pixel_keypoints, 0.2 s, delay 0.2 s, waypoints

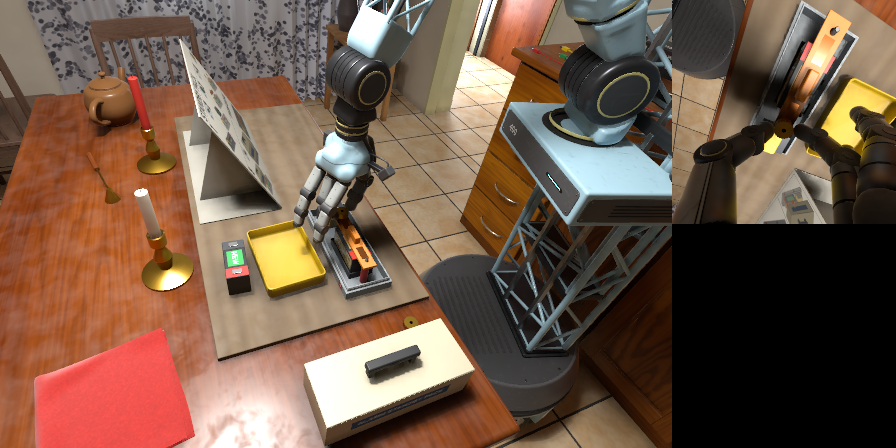R 14 -36 831, -8 73 68, -72 43 -54, 25, tips 0 -25 175, 30 94 176, 0 23 178, -30 94 177. Camera 648, 7 -73 -68

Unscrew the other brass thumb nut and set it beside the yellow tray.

R511402500518476485494471516t500497500i500509495m500502500r500510495
